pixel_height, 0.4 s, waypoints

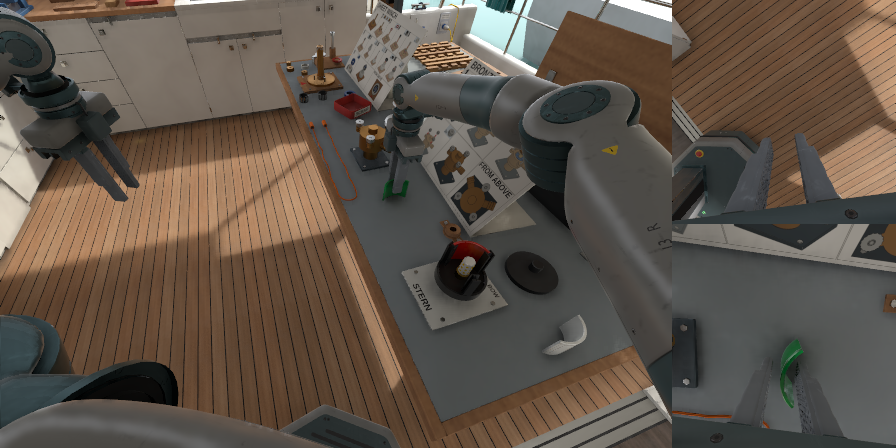R 163 534 599, 1 100 0, 20 0 -98, 29. L -423 391 425, 1 100 0, 14 0 99, 29. Base. Camera 578, 0 76 65, 100 0 0

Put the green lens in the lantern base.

R394183045500499500471 L124187187 B500500500
